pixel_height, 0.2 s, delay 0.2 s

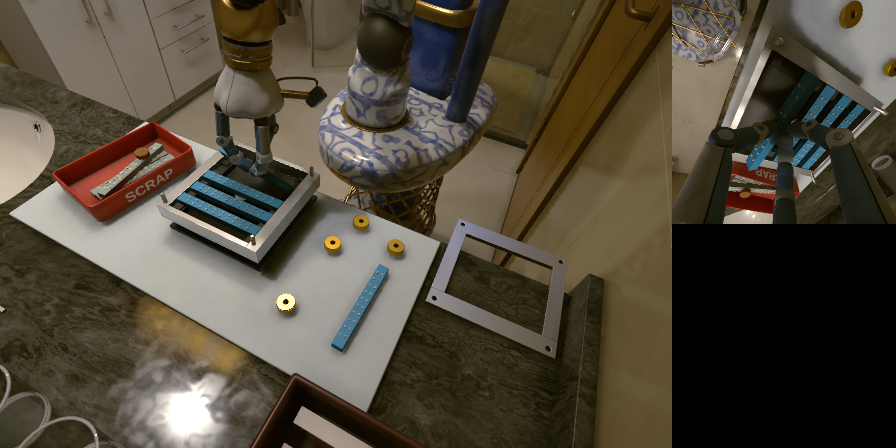R -114 386 438, -8 98 -15, -47 -17 -87, 8, tips 0 -17 146, 12 7 144, -3 4 145. Camera 481, 3 77 64, 100 -4 0

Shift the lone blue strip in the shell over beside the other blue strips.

R249165095495500503492t500502499i500500500m502497498
